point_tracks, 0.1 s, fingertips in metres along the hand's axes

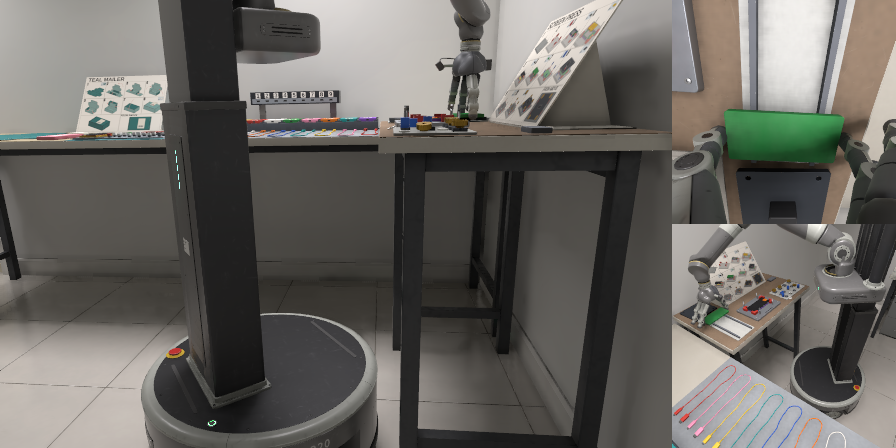R 409 -352 1400, 2 96 27, 8 -27 96, 147, tips 0 -87 176, 30 124 157, 0 83 178, -30 121 161. Base. Camera 909, -2 -97 -26
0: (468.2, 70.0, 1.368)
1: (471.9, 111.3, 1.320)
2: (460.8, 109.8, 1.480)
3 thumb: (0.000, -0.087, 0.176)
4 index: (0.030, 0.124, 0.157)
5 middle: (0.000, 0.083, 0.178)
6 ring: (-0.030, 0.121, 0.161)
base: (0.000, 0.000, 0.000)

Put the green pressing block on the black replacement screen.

0: (468.2, 69.3, 1.367)
1: (471.3, 110.5, 1.327)
2: (461.4, 109.3, 1.472)
3 thumb: (0.000, -0.075, 0.180)
4 index: (0.030, 0.116, 0.163)
5 middle: (0.000, 0.063, 0.183)
6 ring: (-0.030, 0.114, 0.166)
base: (0.000, 0.000, 0.001)
